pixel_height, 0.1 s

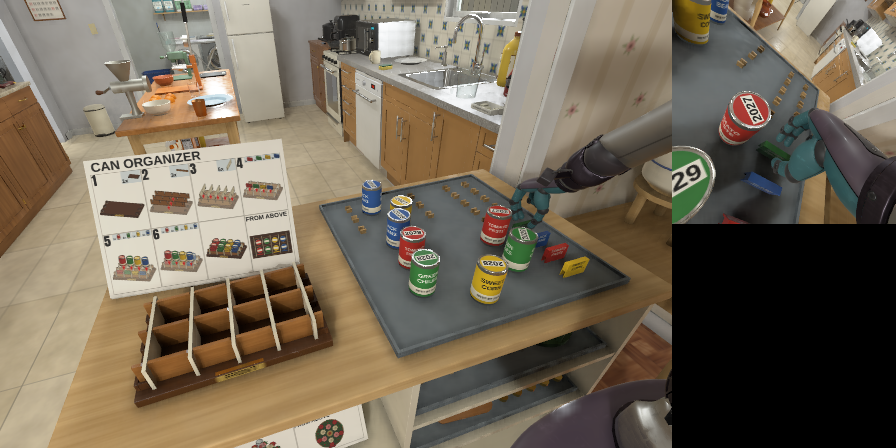R 437 469 671, 0 100 0, -30 0 95, 26, tips 15 26 124, 24 67 125, 6 68 125, -10 40 66, -22 39 59. Base. Camera 528, -3 57 82, 100 5 0

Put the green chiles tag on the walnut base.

R523223045500500500500t500500500i500501500m500500500r499500500l500500500 B500500500
